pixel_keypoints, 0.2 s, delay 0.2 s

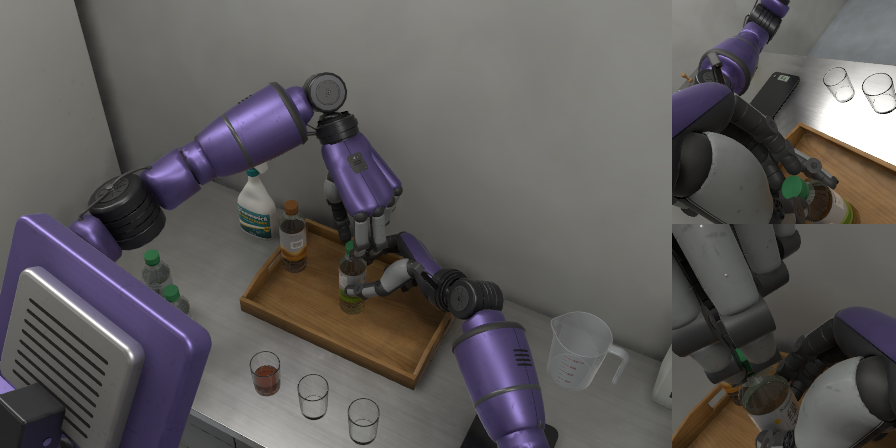R 47 119 1794, -81 31 51, 16 -71 69, 54, tips 26 42 218, 41 121 219, 11 122 219, -17 75 98, -39 73 89. L 38 39 1715, 0 70 72, -55 -59 58, 29, tips 27 -53 218, 41 -110 220, 10 -106 219, -18 -75 98, -39 -74 89. Camera 1491, 0 -70 -72

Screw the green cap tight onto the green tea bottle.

R563554500518590503522562497t502525494i498488497m499489496r500500499l501500500 L517466500507514500527535500t500503500i500496500m500490500r501504511l501503507
